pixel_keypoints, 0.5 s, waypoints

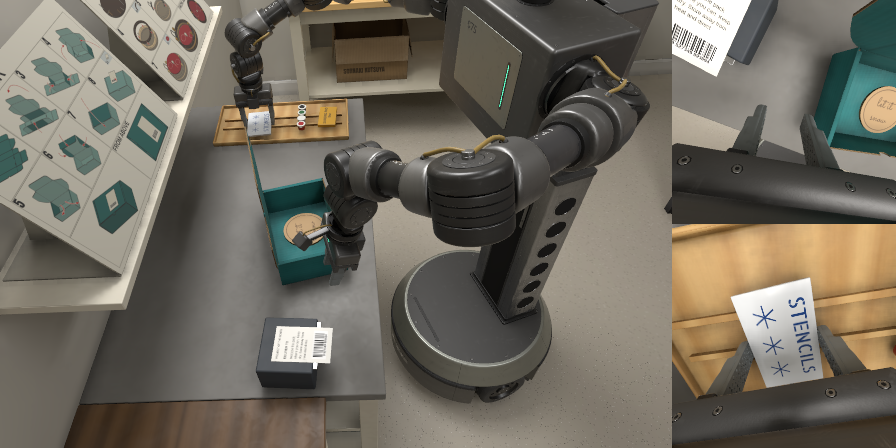R -243 -325 1546, 6 66 75, 100 -10 1, 75. L -8 94 995, -16 64 75, -24 -76 60, 40. Base. Camera 943, -6 -67 -74

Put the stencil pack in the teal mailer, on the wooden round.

R416292470410344472437341472 L505512500492550500499586499 B500500500
